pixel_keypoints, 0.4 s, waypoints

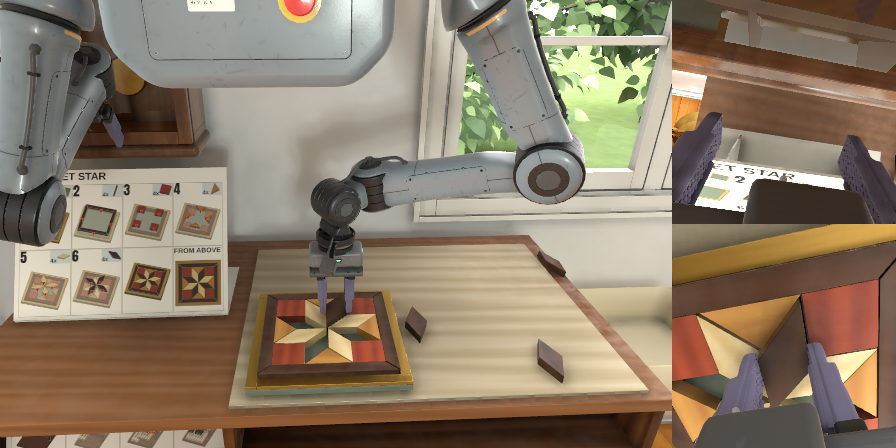R -1 151 940, 0 90 43, 100 -2 4, 37. L -496 -173 1012, -3 51 86, 100 -2 4, 94. Base. Camera 595, 0 -91 -42

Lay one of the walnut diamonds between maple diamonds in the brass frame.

R500540504487623504513623503 L232308500 B500500500
